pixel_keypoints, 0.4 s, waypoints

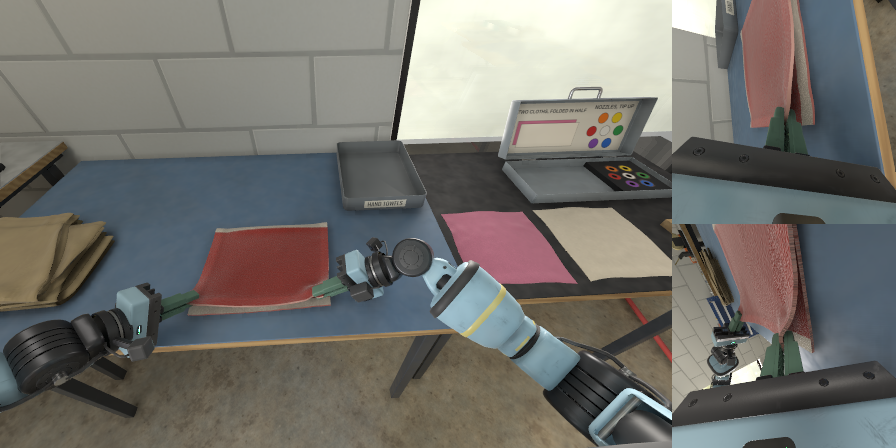R -34 143 574, -86 39 33, 51 59 63, 4. L -297 153 556, 49 -14 86, -28 91 30, 3. Base. Head -4 45. Camera 1336, 0 -71 -71

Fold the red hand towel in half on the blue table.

R535574497480597494488606501 L287653497354617496356607500 B500500500
